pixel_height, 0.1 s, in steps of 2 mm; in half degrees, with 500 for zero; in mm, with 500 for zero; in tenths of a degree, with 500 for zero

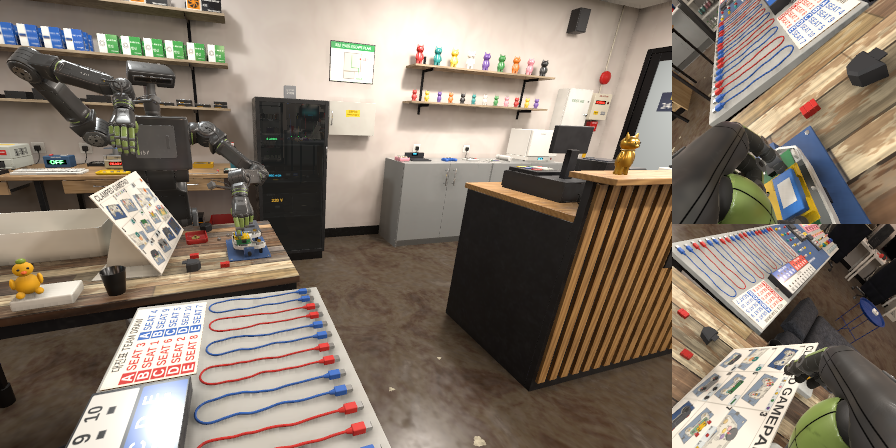R -710 137 1131, 0 100 0, 41 0 -91, 96, tips 15 -12 123, 21 106 124, 4 106 125, -13 107 122, -28 104 102. L -353 435 1122, -1 100 -2, -35 1 94, 28, tips 15 -18 124, 15 -76 125, 6 -45 63, -10 -43 56, -22 -42 51. Base. Camera 1244, 1 32 95, 100 -4 0

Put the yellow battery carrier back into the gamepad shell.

L238233402500500500485t500479495i503521495m500500501r500500500l500500500
